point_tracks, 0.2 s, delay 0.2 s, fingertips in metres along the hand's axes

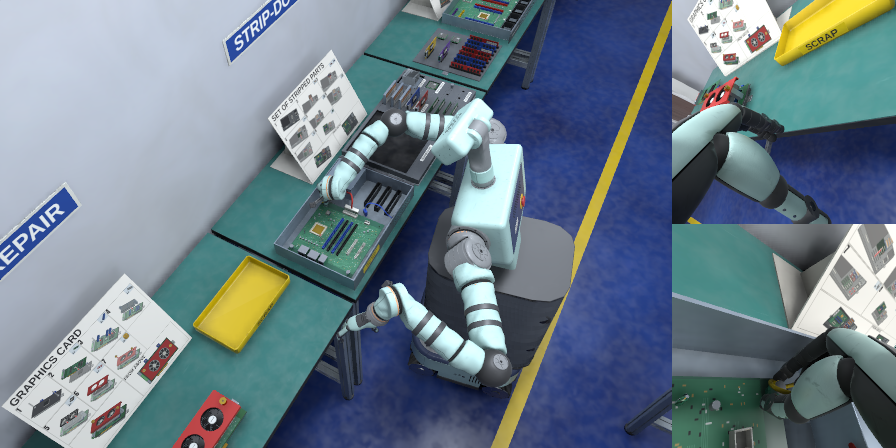R -40 -80 1910, 6 59 80, -33 -75 57, 7, tips 13 26 105, 13 54 106, 5 36 62. L 63 305 1512, 7 59 80, 98 -19 6, 81, tips 13 10 103, 18 -89 104, 3 -90 105. Base. Camera 1511, -6 -59 -80
0: (321.0, 178.0, 1.814)
1: (324.8, 203.1, 1.903)
2: (322.4, 197.6, 1.918)
3 thumb: (0.013, 0.026, 0.105)
4 index: (0.013, 0.054, 0.106)
5 middle: (0.005, 0.036, 0.062)
10: (356.1, 312.5, 1.415)
11: (375.1, 328.8, 1.514)
12: (339.9, 335.9, 1.509)
13 thumb: (0.013, 0.010, 0.103)
14 index: (0.018, -0.089, 0.104)
15 middle: (0.003, -0.090, 0.105)
base: (0.000, 0.000, 0.000)

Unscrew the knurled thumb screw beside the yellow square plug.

0: (321.2, 178.3, 1.813)
1: (324.7, 202.7, 1.904)
2: (323.4, 198.4, 1.916)
3 thumb: (0.013, 0.031, 0.103)
4 index: (0.014, 0.043, 0.104)
10: (356.2, 312.4, 1.415)
11: (375.2, 328.7, 1.514)
12: (340.0, 335.8, 1.508)
